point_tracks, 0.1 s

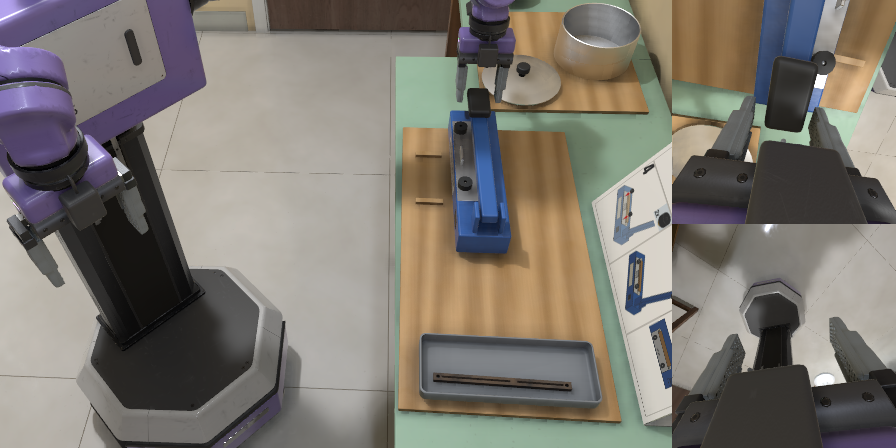R -263 23 744, 3 63 78, -74 54 -41, 94. L 268 -244 1277, 1 75 66, -100 -3 6, 60. Base. Camera 957, -3 -63 -78
0: (56.1, 168.1, 0.651)
1: (138.8, 216.1, 0.767)
2: (46.6, 273.6, 0.721)
10: (486.4, 32.7, 1.198)
11: (456.5, 92.3, 1.279)
12: (499.5, 93.1, 1.275)
base: (0.000, 0.000, 0.000)

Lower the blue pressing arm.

0: (55.4, 168.4, 0.650)
1: (138.3, 216.4, 0.767)
2: (46.1, 273.9, 0.721)
10: (486.7, 29.6, 1.194)
11: (456.7, 89.5, 1.275)
12: (499.9, 90.3, 1.271)
base: (0.000, 0.000, -0.001)
